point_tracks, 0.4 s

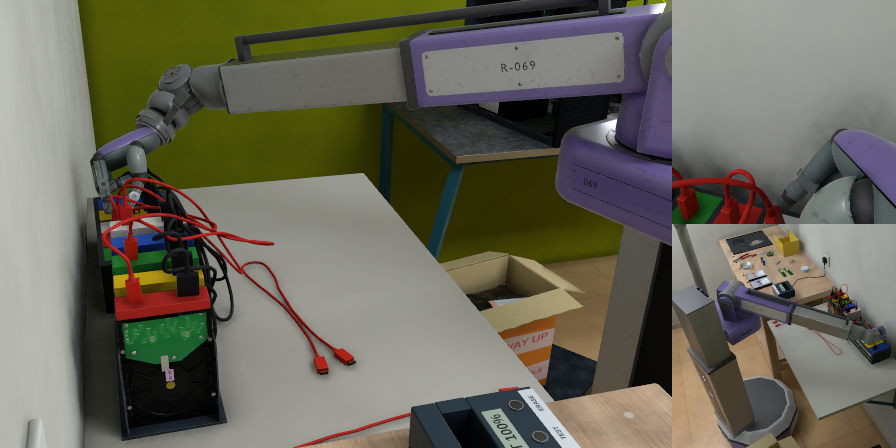R -332 -28 1186, 10 97 -23, -95 3 -31, 0, tips 14 38 122, 16 63 122, 7 33 71, -8 29 64, -17 31 57. Base. Camera 604, 2 -90 -43
0: (115.1, 131.2, 1.213)
1: (124.9, 204.8, 1.189)
2: (111.3, 205.1, 1.183)
3: (0.014, 0.038, 0.122)
4: (0.016, 0.063, 0.122)
5: (0.007, 0.033, 0.071)
6: (-0.008, 0.029, 0.064)
7: (-0.017, 0.031, 0.057)
base: (0.000, 0.000, 0.000)

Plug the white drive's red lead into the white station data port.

0: (114.9, 133.9, 1.215)
1: (125.4, 207.6, 1.192)
2: (111.9, 208.0, 1.186)
3: (0.016, 0.048, 0.119)
4: (0.017, 0.055, 0.121)
5: (0.007, 0.032, 0.070)
6: (-0.009, 0.029, 0.063)
7: (-0.017, 0.031, 0.058)
